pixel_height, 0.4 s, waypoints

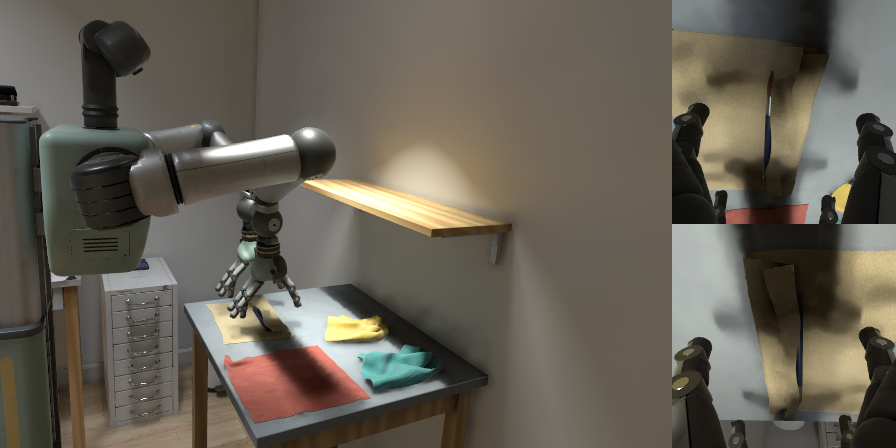R -137 500 1174, 6 100 7, -90 9 -42, 126, tips 0 -75 145, 23 102 130, 0 73 147, -23 99 133. L -197 500 1301, 9 100 0, 90 -9 43, 126, tips 0 75 145, 23 -102 129, 0 -73 147, -23 -102 129. Base. Camera 560, 2 22 98, 100 -7 0

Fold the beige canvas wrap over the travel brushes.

R271307060498500503474t500516500i500500500m500482500r500503497 L255287060500500502474t500484499i500500499m500518500r500500500 B500500500
